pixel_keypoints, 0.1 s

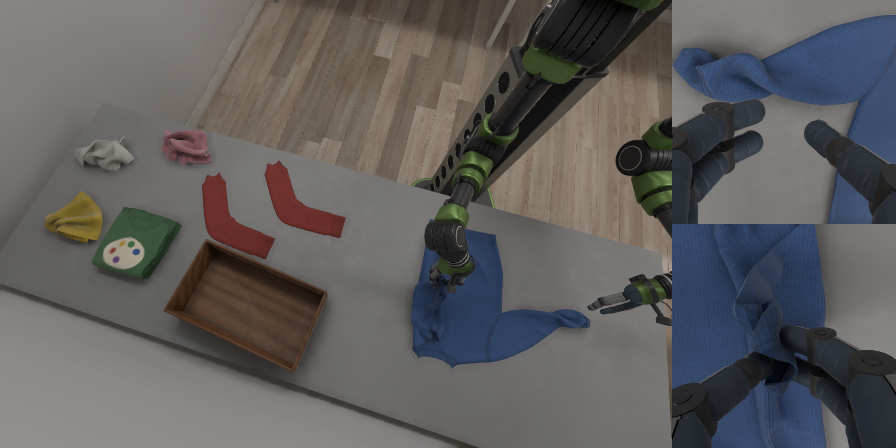R 310 173 927, -8 56 83, -96 -27 9, 0, tips 0 -9 145, 12 5 147, -12 6 147. L 743 233 881, -36 53 77, -93 -11 -36, 25, tips 0 22 146, 12 -20 147, -12 -21 147. Base. Camera 1835, 1 -34 -94

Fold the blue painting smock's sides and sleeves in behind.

R631561500617590500610587500t500526484i500478487m500478488 L808599500754621498767622502t500500500i500500500m500500500 B500500500
